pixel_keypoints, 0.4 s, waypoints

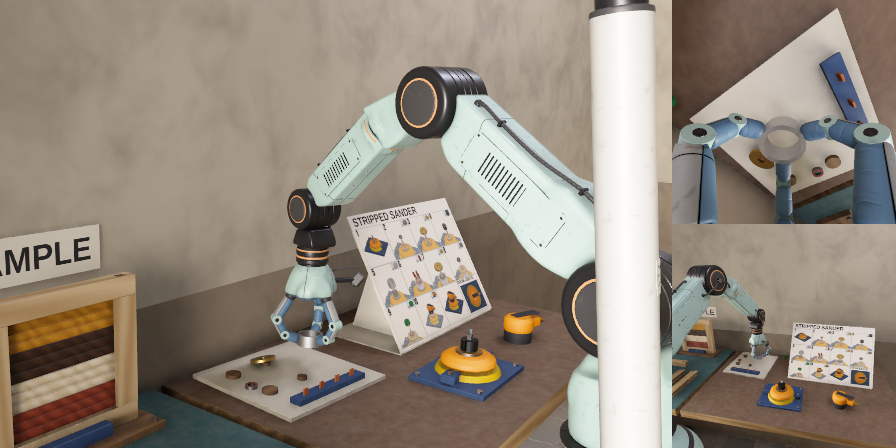R -49 217 1305, -4 98 19, -24 17 -95, 42, tips 0 -31 134, 24 14 132, -25 14 132. Base. Camera 1365, 3 -98 -18

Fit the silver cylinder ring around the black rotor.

R521538496521627491515638502t500505498i491496496m509495496 B500500500
